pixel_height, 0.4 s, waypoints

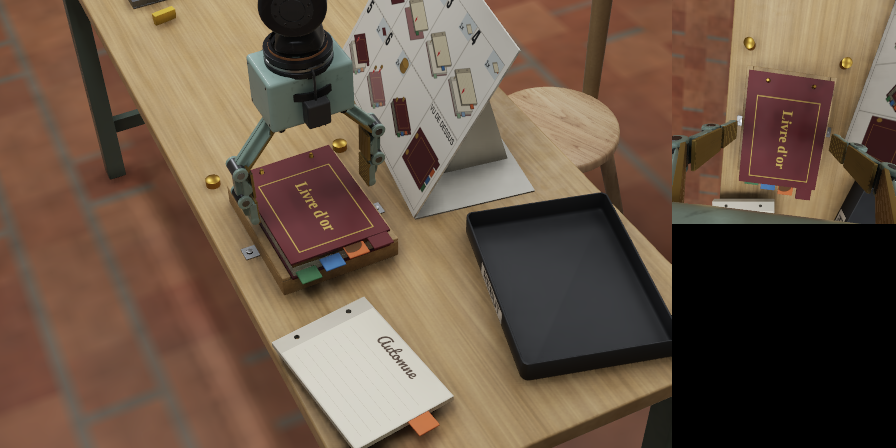R -90 1060 1195, 0 100 1, 91 0 41, 166. Camera 1130, -3 68 73, 100 5 0

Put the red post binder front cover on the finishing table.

R310197066500500500471
